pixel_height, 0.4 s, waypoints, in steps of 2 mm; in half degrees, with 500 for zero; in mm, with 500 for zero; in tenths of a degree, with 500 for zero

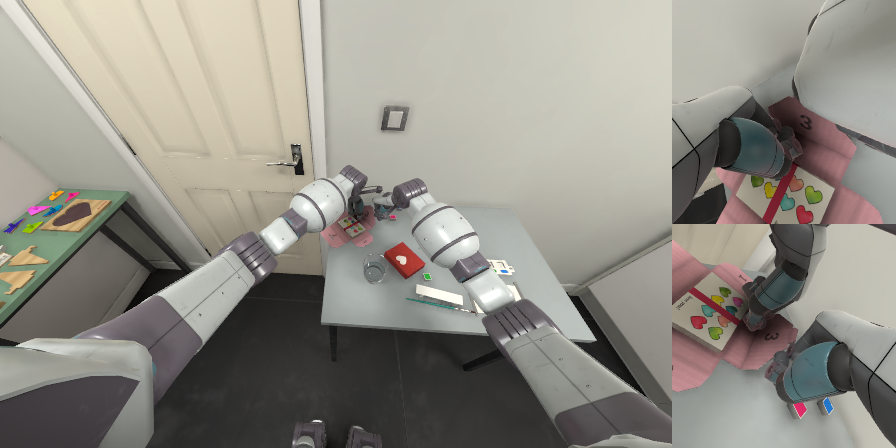R 208 701 658, 20 98 7, -49 4 87, 0, tips 46 79 127, 30 53 79, 7 50 80. L 81 736 667, 1 93 -37, 1 -37 -93, 0, tips 46 -80 126, 29 -55 79, 8 -50 80. Base. Camera 1540, 0 75 66, 100 0 0

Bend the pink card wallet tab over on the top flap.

R382217420500500500500t499507495i500500500m500500500 L353222398498500501500t500499502i500501500m500500500
